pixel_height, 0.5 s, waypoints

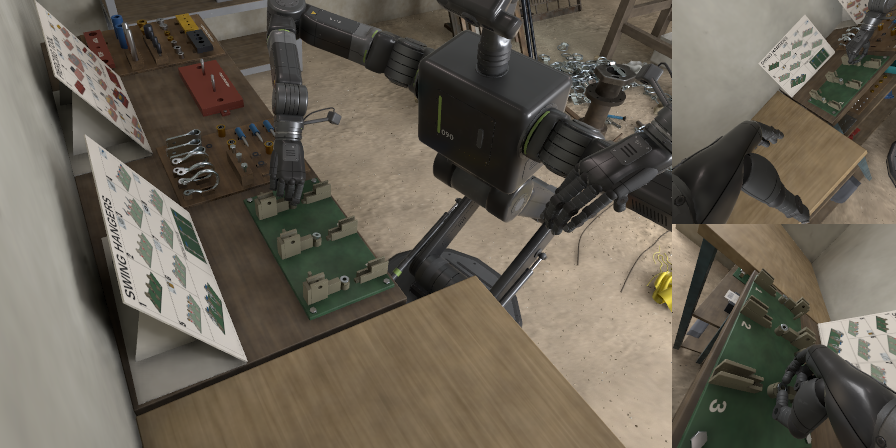R -85 837 909, -14 99 -7, 15 -5 -99, 3, tips 17 33 106, 19 58 108, 7 44 67, -10 42 59, -22 40 54. L 382 549 583, 0 100 0, 98 0 22, 96, tips 15 12 123, 21 -106 124, 4 -106 125, -13 -107 122, -28 -104 102. Base. Camera 861, 2 71 71, 100 -2 0

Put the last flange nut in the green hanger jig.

R290200021503473502497t500502499i501496498m500500501r500499501l500500500 L583210311 B500500500
